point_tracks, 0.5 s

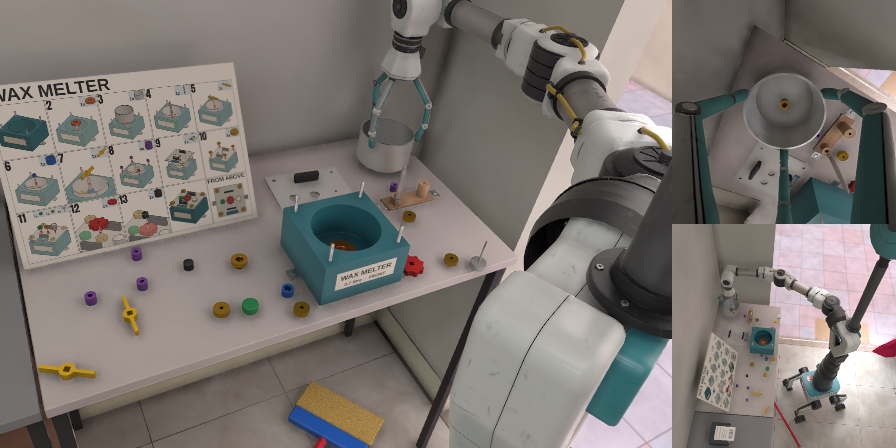R 118 -210 1332, -13 76 64, 44 62 -65, 118, tips 0 -64 199, 57 33 200, -57 33 200. Base. Camera 753, 13 -76 -64
0: (396.7, 83.2, 1.256)
1: (371.9, 116.0, 1.377)
2: (401.9, 147.3, 1.287)
3: (0.000, -0.064, 0.199)
4: (0.057, 0.033, 0.200)
5: (-0.057, 0.033, 0.200)
base: (0.000, 0.000, 0.000)

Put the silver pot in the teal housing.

0: (398.0, 56.9, 1.126)
1: (372.1, 97.4, 1.243)
2: (401.7, 127.0, 1.162)
3: (0.000, -0.047, 0.199)
4: (0.034, 0.019, 0.200)
5: (-0.035, 0.020, 0.199)
